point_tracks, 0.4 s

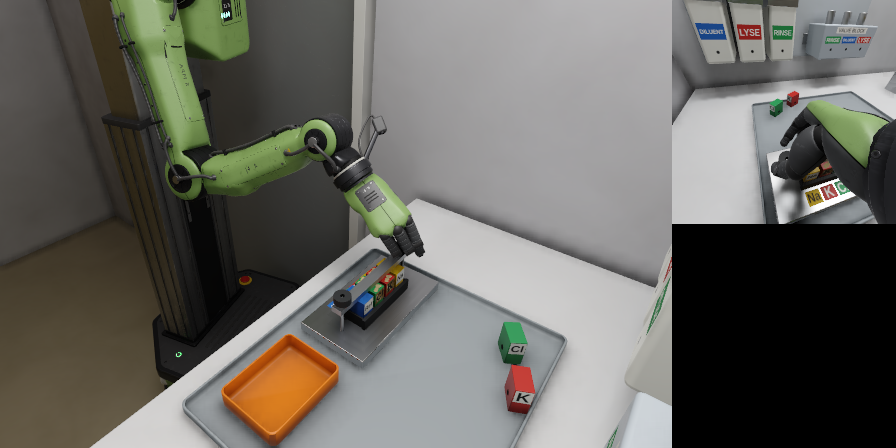R 125 33 741, 48 62 62, 32 53 -78, 17, tips 15 23 125, 16 66 125, 6 44 75, -10 40 66. Camera 537, 0 -83 -56
0: (380.5, 194.6, 0.667)
1: (406.1, 236.8, 0.755)
2: (416.2, 249.4, 0.727)
3: (0.015, 0.023, 0.125)
4: (0.016, 0.066, 0.125)
5: (0.006, 0.044, 0.075)
6: (-0.010, 0.040, 0.066)

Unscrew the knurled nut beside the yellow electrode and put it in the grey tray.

0: (369.1, 195.1, 0.658)
1: (392.1, 241.5, 0.745)
2: (401.3, 253.8, 0.717)
3: (0.014, 0.026, 0.124)
4: (0.015, 0.068, 0.125)
5: (0.006, 0.043, 0.075)
